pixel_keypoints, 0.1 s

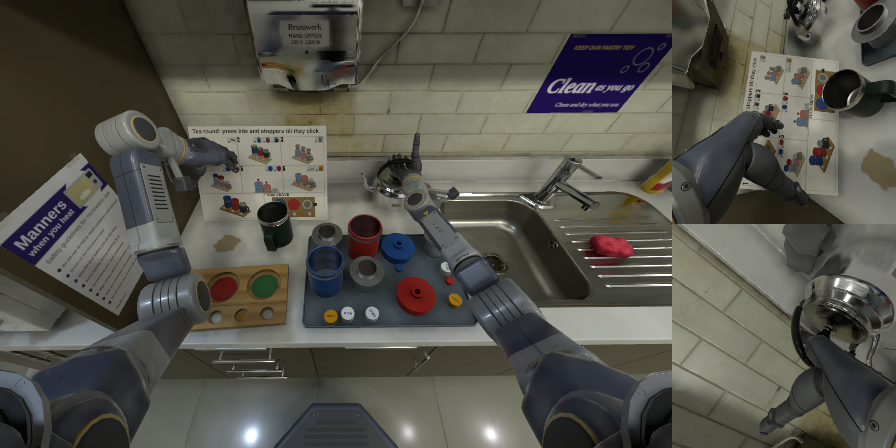R 230 -245 783, -1 -100 6, -1 6 100, 96, tips 15 -16 121, 25 135 106, 3 138 115, -16 131 110, -36 120 90. L -319 -123 666, -29 36 89, -74 51 -44, 96, tips 15 12 123, 21 -106 124, 4 -106 125, -13 -107 122, -28 -104 102. Base. Head 0 49. Camera 650, 0 -66 -75

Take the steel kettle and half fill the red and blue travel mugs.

R574439501579370502568391502t500500500i498492507m501485508r502482510l506492507 L371386501 B500500500
